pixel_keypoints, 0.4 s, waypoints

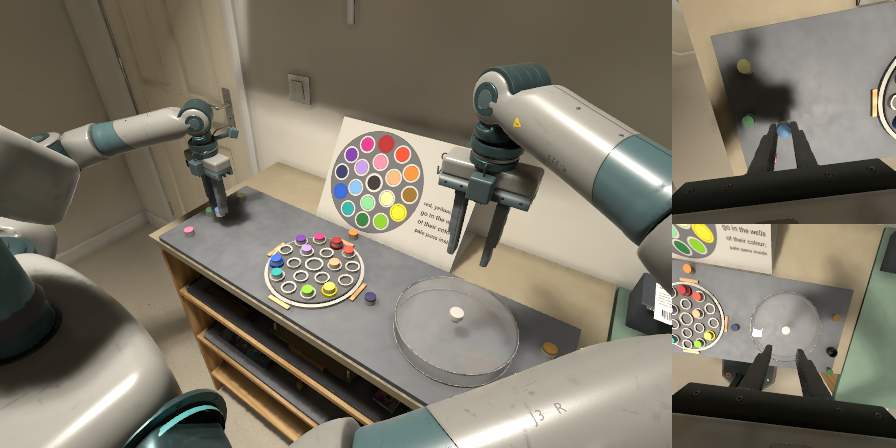R 222 45 621, 2 80 60, 81 34 -47, 44. L -323 -44 1032, 2 80 61, 80 35 -49, 25. Base. Camera 664, -1 -80 -61

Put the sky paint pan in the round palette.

R648447500613528500650550501 L418444393427507406422502397 B500500500
